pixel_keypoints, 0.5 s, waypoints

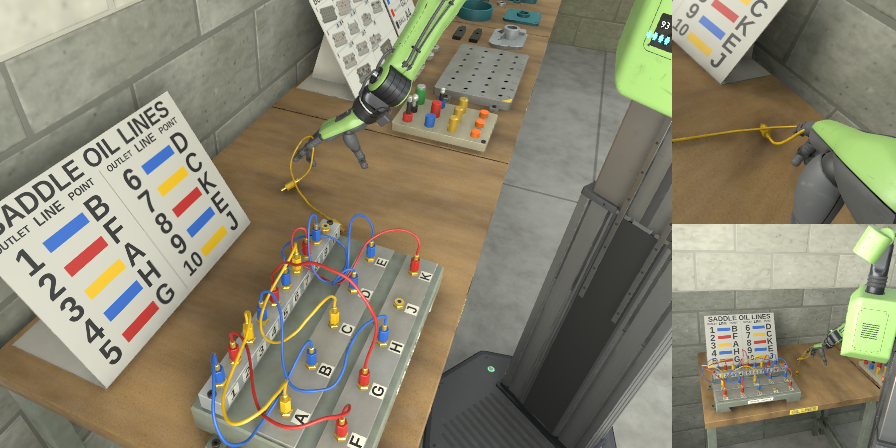R -3 -131 1172, -4 79 61, -99 -12 10, 96, tips 0 -18 118, 25 135 106, 4 99 126, -13 106 120. Base. Camera 706, 3 -76 -65

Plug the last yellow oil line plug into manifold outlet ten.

R515327469537401480490389487t500500500i500500499m500500500r499507499 B500500500
